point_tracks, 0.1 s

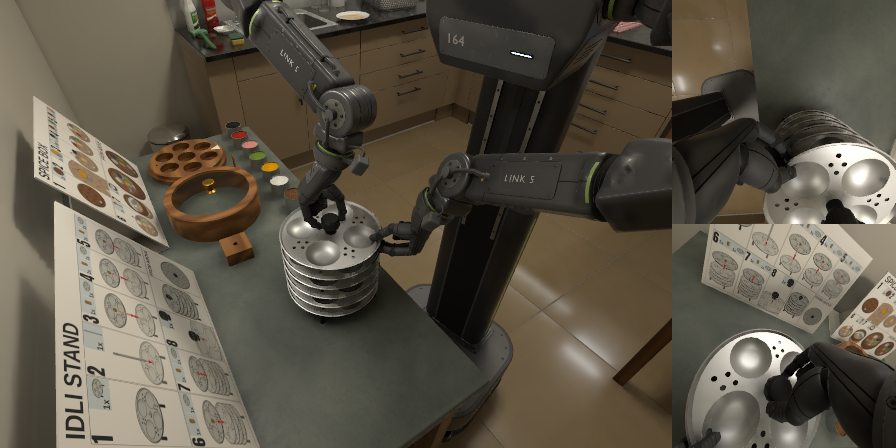R -11 -7 671, 35 68 65, -93 33 16, 18, tips 12 19 104, 13 61 106, 6 38 53, -9 35 47, -18 35 43. L 73 30 677, -87 9 48, -39 -72 -57, 0, tips 13 -32 103, 20 -42 103, 5 -43 104, -8 -32 49, -18 -35 43. Base. Camera 632, -2 -75 -67
0: (301.5, 167.1, 0.593)
1: (338.8, 215.6, 0.668)
2: (318.9, 222.6, 0.674)
3: (0.012, 0.019, 0.104)
4: (0.013, 0.061, 0.106)
5: (0.006, 0.038, 0.053)
6: (-0.009, 0.035, 0.047)
7: (-0.018, 0.035, 0.043)
10: (442.8, 234.5, 0.619)
11: (373.7, 235.9, 0.671)
12: (377.4, 243.7, 0.683)
13: (0.013, -0.032, 0.103)
14: (0.020, -0.042, 0.103)
15: (0.005, -0.043, 0.104)
16: (-0.008, -0.032, 0.049)
17: (-0.018, -0.035, 0.043)
base: (0.000, 0.000, 0.000)

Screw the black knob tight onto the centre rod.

0: (302.0, 167.0, 0.592)
1: (335.4, 216.9, 0.668)
2: (323.1, 221.3, 0.672)
3: (0.013, 0.023, 0.103)
4: (0.013, 0.057, 0.105)
5: (0.006, 0.038, 0.052)
6: (-0.009, 0.036, 0.047)
10: (443.1, 234.6, 0.619)
11: (373.8, 235.8, 0.671)
12: (377.5, 243.6, 0.682)
13: (0.015, -0.058, 0.090)
14: (0.017, -0.032, 0.098)
15: (0.004, -0.031, 0.097)
16: (-0.008, -0.033, 0.049)
